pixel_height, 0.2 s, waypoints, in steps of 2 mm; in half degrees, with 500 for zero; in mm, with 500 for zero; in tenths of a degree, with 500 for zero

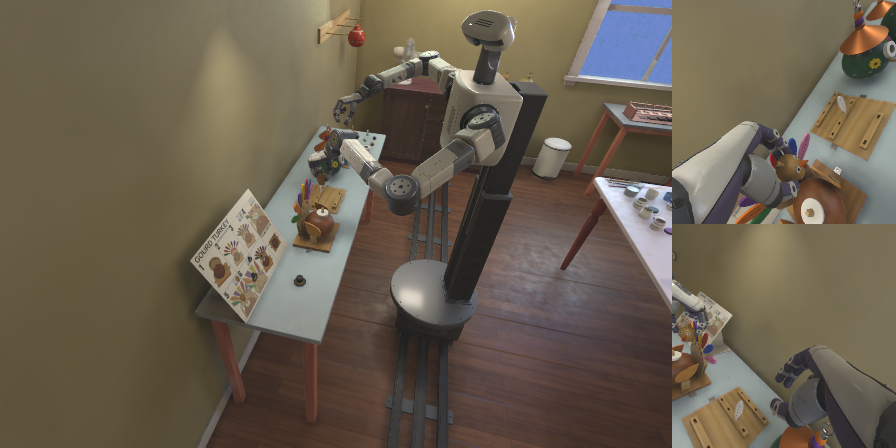R 52 661 1583, -25 88 -39, -92 -34 -18, 22, tips 15 28 124, 24 65 125, 6 66 125, -10 40 66, -21 39 59. L -30 746 1235, 0 100 0, 77 0 -64, 34, tips 15 -22 124, 24 -70 125, 6 -70 125, -10 -42 56, -22 -42 51. Base. Camera 1708, 2 63 78, 100 -4 0

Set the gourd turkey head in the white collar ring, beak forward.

R341120524500500500501i500500500m500500500r500500500l500500500 L321179476500521500485t501488497i499505499m500506498r500500500l500500500 B500500500
